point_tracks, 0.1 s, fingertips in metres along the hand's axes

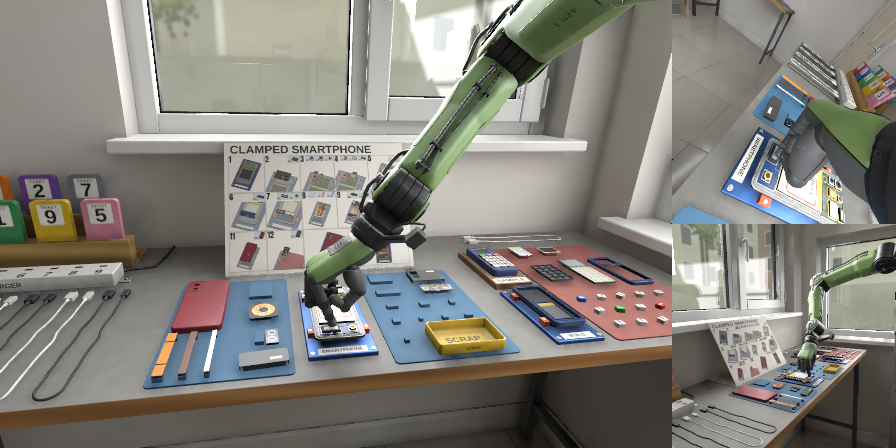R -9 150 612, -3 95 32, -99 2 -15, 0, tips 21 44 80, 18 44 123, 6 43 75, -10 40 66. Base. Camera 375, 2 -95 -32
0: (331.3, 247.7, 0.574)
1: (335.8, 317.8, 0.614)
2: (323.3, 318.5, 0.611)
3 thumb: (0.021, 0.044, 0.080)
4 index: (0.018, 0.044, 0.123)
5 middle: (0.006, 0.043, 0.075)
6 ring: (-0.010, 0.040, 0.066)
base: (0.000, 0.000, 0.000)

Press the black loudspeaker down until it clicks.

0: (333.5, 249.9, 0.575)
1: (338.2, 319.7, 0.615)
2: (325.6, 320.5, 0.612)
4 index: (0.017, 0.049, 0.125)
